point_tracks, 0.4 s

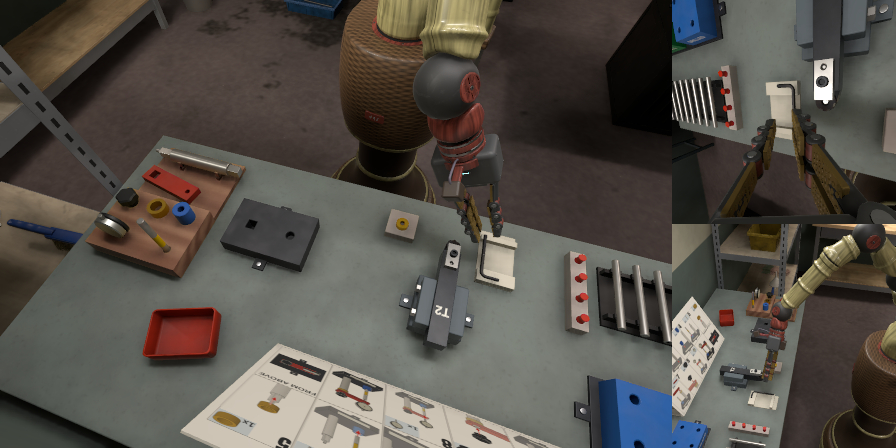R 266 4 612, 45 66 60, -82 3 58, 22. Base. Camera 630, -1 -52 -86
0: (470.1, 175.6, 0.540)
1: (497.0, 225.3, 0.600)
2: (472.1, 225.8, 0.624)
base: (0.000, 0.000, 0.000)

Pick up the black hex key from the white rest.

0: (465.9, 198.3, 0.578)
1: (488.7, 242.7, 0.642)
2: (471.0, 242.6, 0.660)
